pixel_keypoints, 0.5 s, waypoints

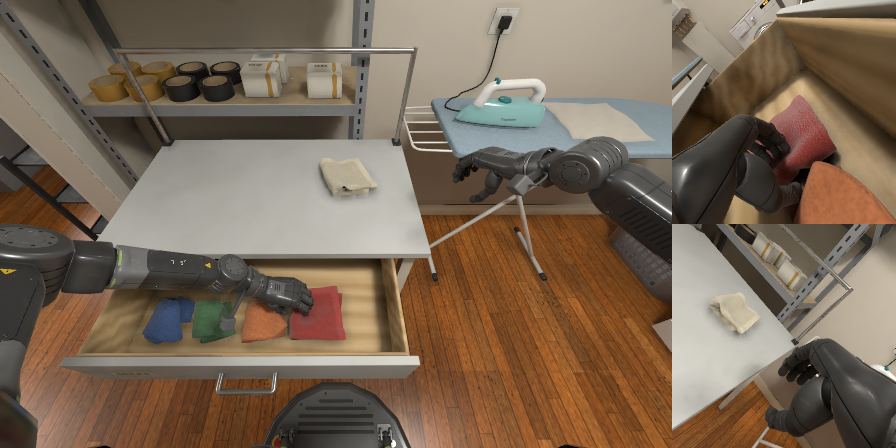R 301 -85 608, -11 44 89, -43 -83 36, 43, tips 15 17 125, 21 76 125, 4 75 125, -12 78 122, -28 77 109. L -113 237 715, 14 63 76, -99 9 12, 41, tips 15 -19 124, 21 -75 125, 4 -75 125, -13 -74 122, -28 -76 109. Base. Head 0 49. Camera 1386, 0 -63 -77

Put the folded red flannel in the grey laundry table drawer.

R628378559608444551595418545t500502500i501499500m500498500r500496500l500499500 L444597487445626488468626491t500499500i500500500m500500500r500500500l500500500 B500501500
